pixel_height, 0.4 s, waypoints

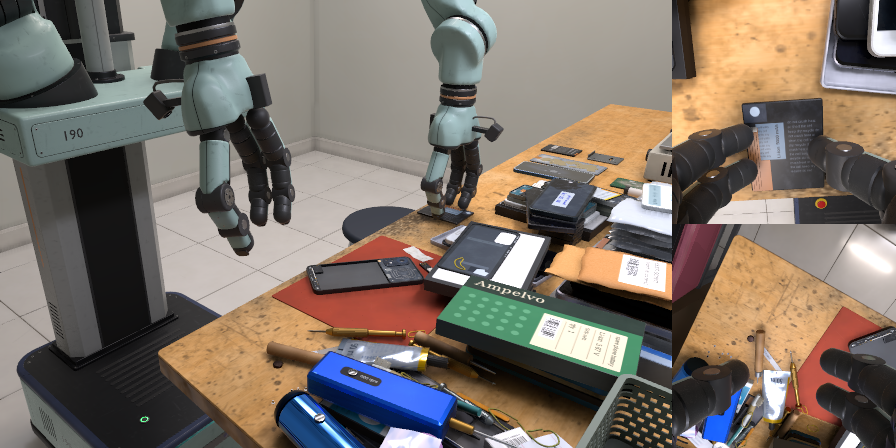R -87 248 561, 20 98 -5, 27 0 96, 54, tips 0 -39 176, 15 37 178, -15 37 178. L 203 370 926, 0 100 0, -64 0 -77, 41, tips 0 30 177, 15 -33 178, -15 -33 178. Camera 399, 0 41 91, 100 -1 0

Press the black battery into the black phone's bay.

R254219151500500500501t500500500i500500500m500500500 L444178079500492500485t500490497i500506499m500508498
